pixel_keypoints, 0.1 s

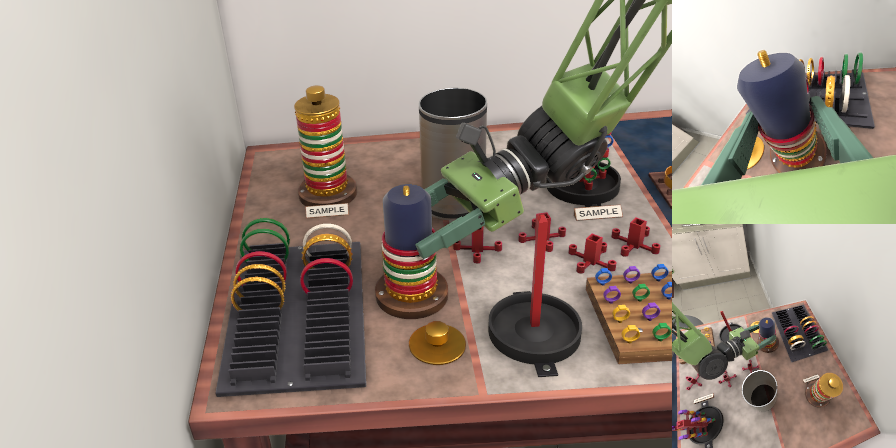R 95 13 954, -86 51 -10, -38 -49 78, 68. Base. Camera 1515, -10 -82 -57

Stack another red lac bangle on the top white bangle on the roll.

R647445499589543495555486504 B500500500
